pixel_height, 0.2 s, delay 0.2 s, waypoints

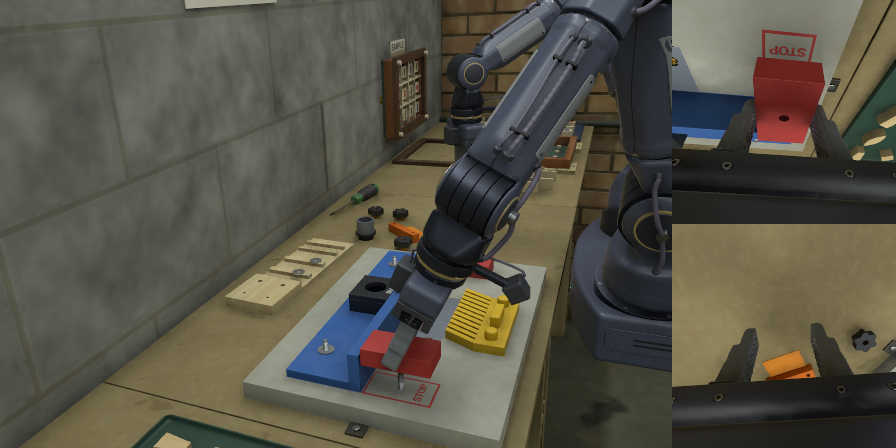R 259 382 1262, 0 100 0, 20 0 -98, 50. L 55 413 652, -37 91 16, -40 0 -91, 49. Base. Camera 503, -2 35 94, 100 6 0

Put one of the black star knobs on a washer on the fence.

R424183097500500500500 L399351081500500500490
